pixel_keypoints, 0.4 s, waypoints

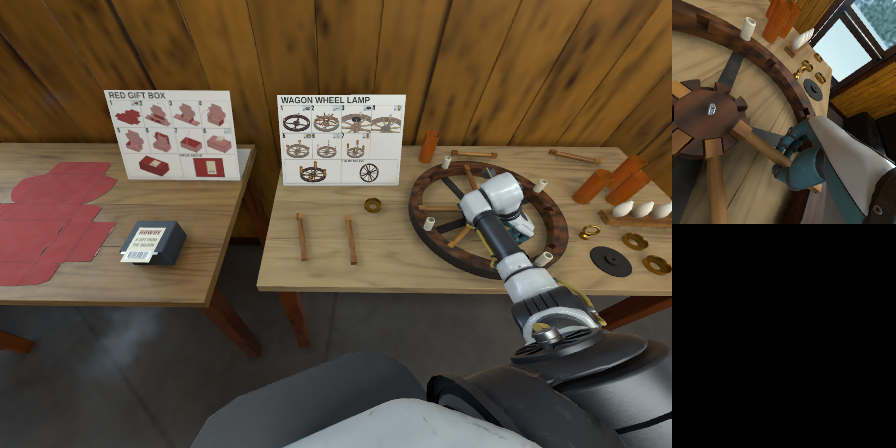R 481 41 800, -5 65 76, 100 2 4, 12, tips 15 33 125, 23 60 125, 6 59 126, -10 43 56, -22 42 51. Base. Camera 1503, 0 -62 -78

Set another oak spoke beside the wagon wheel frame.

R692455437664501444672502444t501510497i499496499m500495498r500500500l500500500 B500500500
